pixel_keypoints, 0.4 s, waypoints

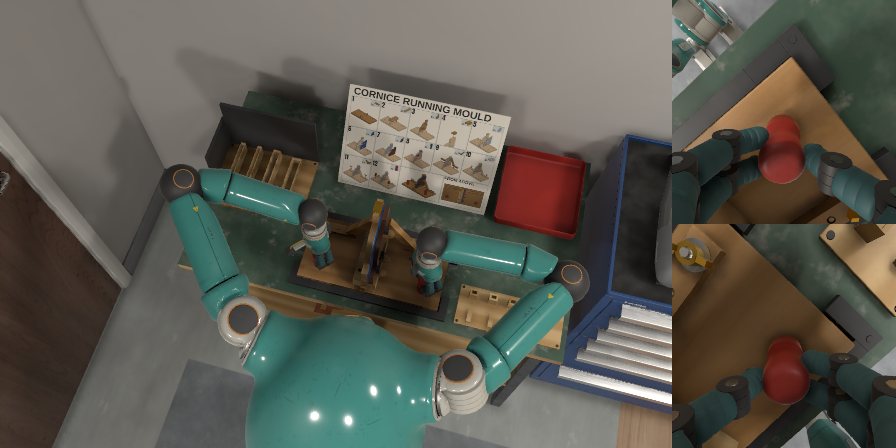R 222 144 1747, 3 44 90, 49 78 -40, 22, tips 0 -20 145, 12 20 146, -12 19 146. L -48 80 1788, 3 44 90, -52 -76 39, 22, tips 0 20 144, 12 -18 146, -12 -20 146. Base. Camera 1718, -3 -44 -90

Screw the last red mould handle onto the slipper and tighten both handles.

R591556500588576498584590502t500522490i500484494m500485494 L478515500483538498480551502t500478490i500518493m500517494 B500500500
